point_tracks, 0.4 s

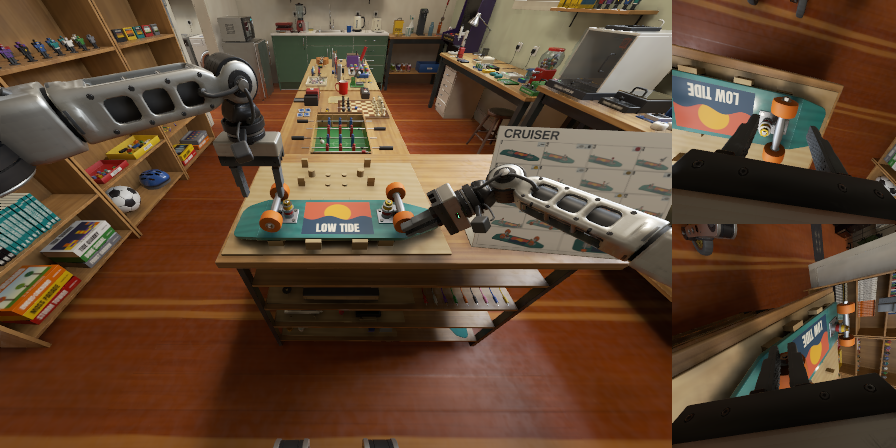R 173 12 535, -78 44 45, -63 -55 -55, 12. L -159 -72 488, 0 70 71, -100 -1 1, 66. Base. Head 0 45. Camera 473, 0 -71 -71
0: (459.3, 204.2, 0.481)
1: (410.5, 231.5, 0.544)
2: (404.5, 224.3, 0.526)
10: (246.6, 135.7, 0.402)
11: (242.2, 189.6, 0.488)
12: (281.6, 189.9, 0.487)
base: (0.000, 0.000, 0.000)
head: (-0.002, 0.786)

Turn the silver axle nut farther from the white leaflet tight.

0: (461.0, 205.7, 0.483)
1: (410.0, 230.4, 0.539)
2: (406.6, 225.6, 0.528)
10: (246.5, 135.6, 0.402)
11: (242.2, 189.6, 0.487)
12: (281.6, 189.9, 0.487)
head: (-0.004, 0.784)
